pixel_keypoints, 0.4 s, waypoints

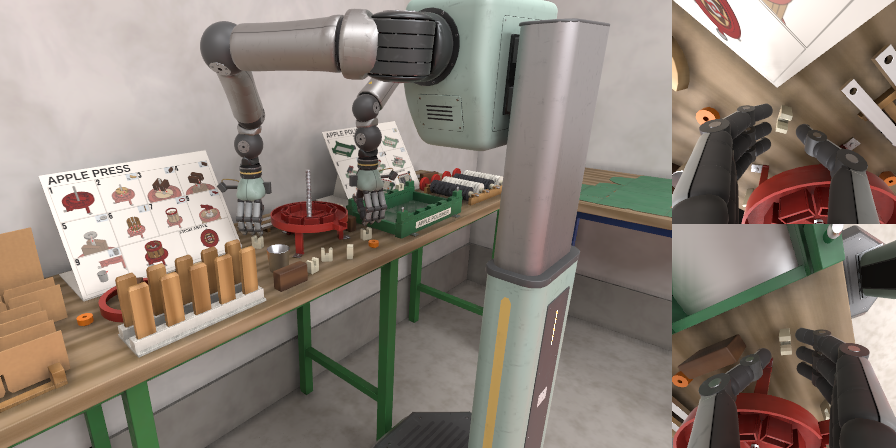R 93 -22 1315, 2 94 34, 47 30 -83, 28, tips 0 -24 144, 23 22 146, 0 22 146, -23 22 146. L -230 8 1260, 1 94 34, 15 -34 93, 28, tips 0 23 145, 23 -22 147, 0 -22 147, -23 -22 147. Base. Camera 499, -1 -94 -34

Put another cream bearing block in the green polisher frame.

R528438501525493498532499504t500500500i500500500m500500500r500500500 L419448503423504499419512506t500500500i500500500m500500500r500500500 B500500500
